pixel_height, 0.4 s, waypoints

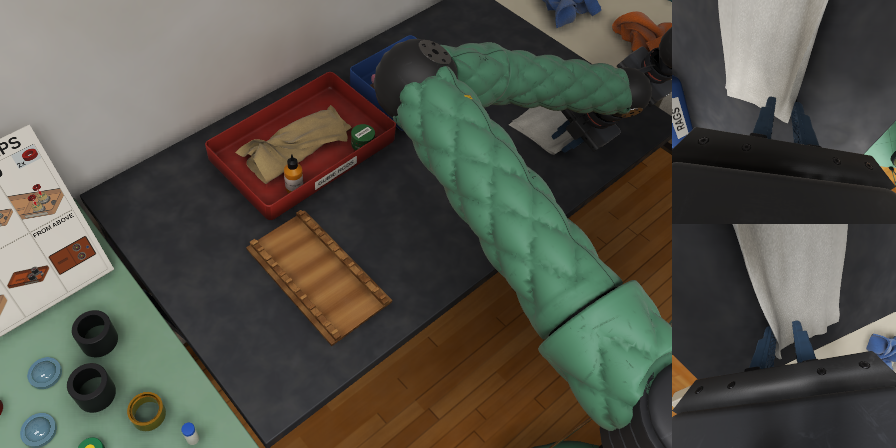R 619 1066 1117, -23 93 29, -58 -37 72, 24. L 474 1064 992, -24 93 30, 58 38 -72, 24. Base. Camera 1091, 0 81 59, 100 0 0

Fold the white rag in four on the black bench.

R630097047496500497500 L574140049496500497500 B500500500
